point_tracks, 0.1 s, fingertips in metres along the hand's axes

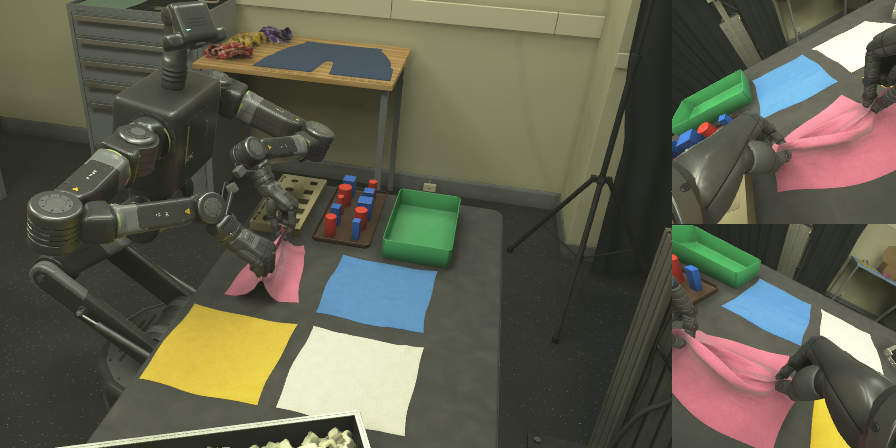R -170 110 1499, 3 70 71, 97 16 -20, 0, tips 12 38 125, 18 50 125, 6 45 64, -10 42 58, -22 41 52. L -146 28 1641, -10 95 28, -97 -16 19, 0, tips 16 -49 123, 15 -65 125, 6 -45 64, -10 -42 58, -21 -41 52. Base. Camera 932, 4 -86 -51
0: (256.6, 234.6, 1.414)
1: (258.4, 269.1, 1.501)
2: (266.5, 270.6, 1.498)
3 thumb: (0.012, 0.038, 0.125)
4 index: (0.018, 0.050, 0.125)
5 middle: (0.006, 0.045, 0.064)
6 ring: (-0.010, 0.042, 0.058)
7 little: (-0.022, 0.041, 0.052)
10: (281.9, 188.6, 1.607)
11: (274.5, 233.2, 1.643)
12: (281.9, 234.5, 1.639)
13 thumb: (0.016, -0.049, 0.123)
14 index: (0.015, -0.065, 0.125)
15 middle: (0.006, -0.045, 0.064)
16 ring: (-0.010, -0.042, 0.058)
17 little: (-0.021, -0.041, 0.052)
base: (0.000, 0.000, 0.000)

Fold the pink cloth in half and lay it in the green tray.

0: (259.7, 227.9, 1.403)
1: (261.3, 262.9, 1.491)
2: (269.6, 264.5, 1.487)
3 thumb: (0.016, 0.051, 0.122)
4 index: (0.019, 0.041, 0.122)
6 ring: (-0.010, 0.042, 0.057)
7 little: (-0.021, 0.041, 0.052)
10: (282.9, 182.0, 1.597)
11: (275.8, 227.1, 1.633)
12: (283.3, 228.3, 1.629)
13 thumb: (0.016, -0.050, 0.123)
14 index: (0.016, -0.063, 0.124)
15 middle: (0.006, -0.045, 0.065)
16 ring: (-0.010, -0.043, 0.058)
17 little: (-0.021, -0.041, 0.051)
